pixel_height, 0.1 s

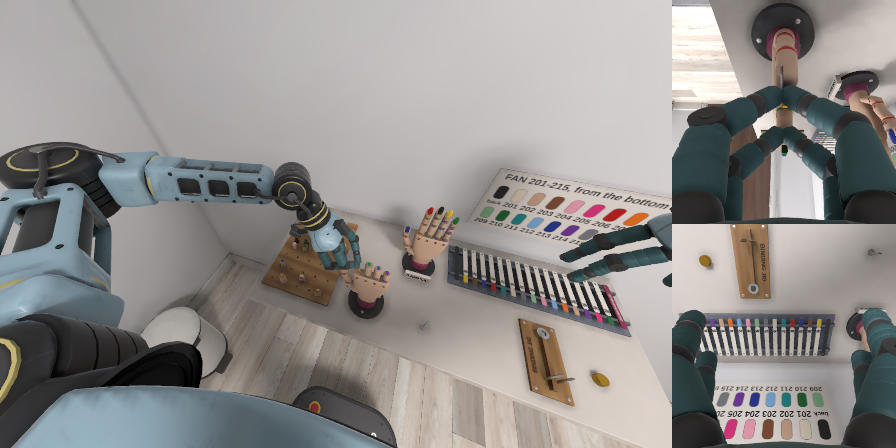R 430 301 160, 0 100 0, -94 0 33, 112, tips 19 -66 131, 19 66 131, -19 66 131, -19 -66 131. L 30 438 274, 48 87 -15, 32 -2 95, 0, tips 19 5 130, 19 -8 130, -19 -6 130, -19 5 131. Base. Camera 617, 0 75 66, 100 0 0

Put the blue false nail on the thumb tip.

R626277316 L349259184500500500500t500490495i500516492m500515492r500485492 B500500500
